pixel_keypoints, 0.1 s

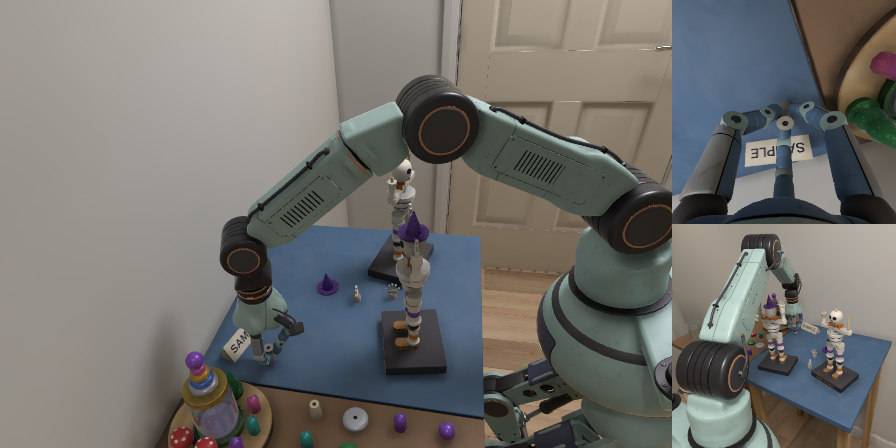R -126 237 905, 8 81 59, -93 28 -26, 9, tips 0 -11 147, 12 7 147, -11 6 146. Base. Camera 1549, -8 -81 -59

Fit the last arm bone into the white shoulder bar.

R435584505450651504440657505t500505498i494496497m505496497 B500500500
